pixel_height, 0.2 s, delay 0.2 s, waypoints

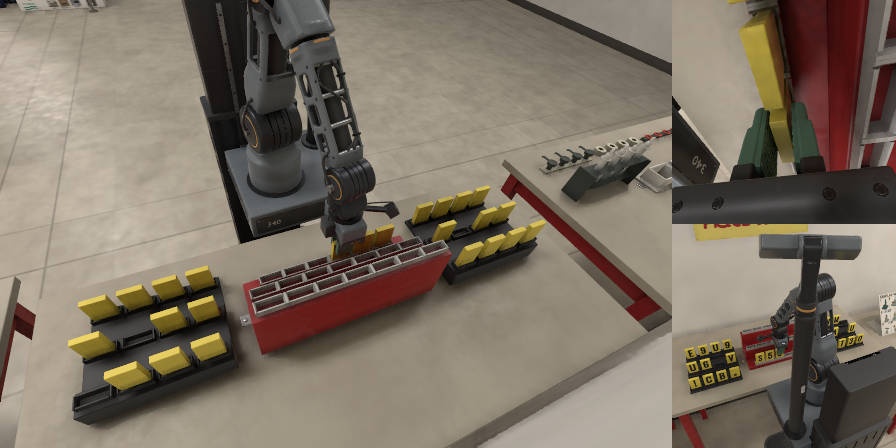R 50 580 442, 0 100 0, 39 0 -92, 16. Base. Camera 658, 5 76 65, 100 -6 0

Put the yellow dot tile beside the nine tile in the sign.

R341241083499500501516
